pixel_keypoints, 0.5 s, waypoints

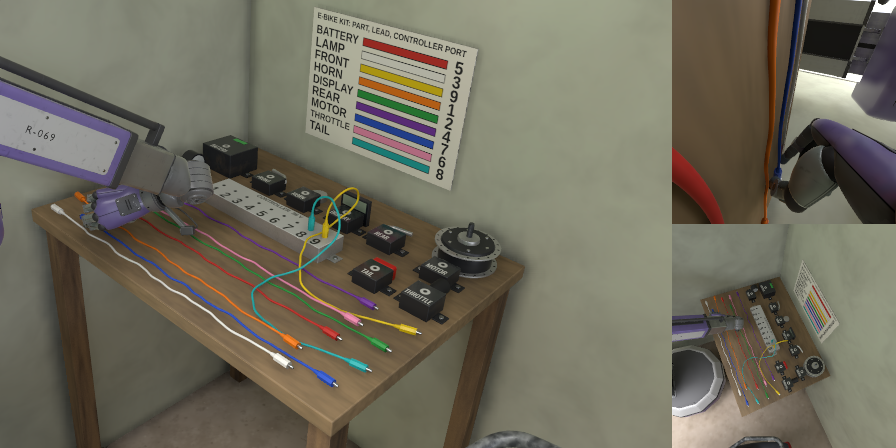R -473 -6 1284, -69 11 71, -65 32 -68, 6, tips 15 30 122, 15 67 123, 6 36 87, -9 31 78, -18 32 70. Base. Camera 663, 9 -87 -48

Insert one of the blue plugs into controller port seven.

R282478511261487509249493509t500500500i500499500m500500500r500500500l500500501 B500499500
